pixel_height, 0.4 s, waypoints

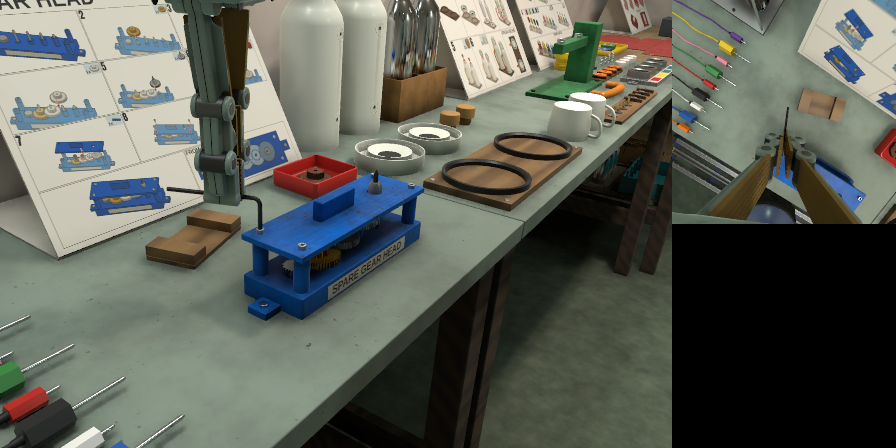R -97 211 542, 0 100 -1, 19 1 98, 3. Base. Camera 331, 2 42 91, 100 -4 0

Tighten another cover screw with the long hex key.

R230175119500538500498 B500500500
